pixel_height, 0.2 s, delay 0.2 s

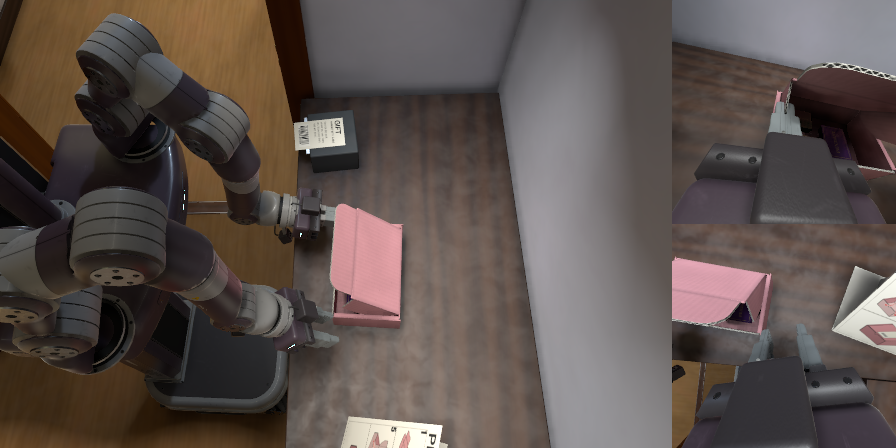R -76 958 245, 56 83 4, 25 -12 -96, 36. L -25 1015 487, 97 25 -5, -5 -3 -100, 2. Base. Camera 1119, -6 90 43, 100 6 0

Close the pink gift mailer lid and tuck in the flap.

R332316214486475526514 L353219104499500500498 B500500500
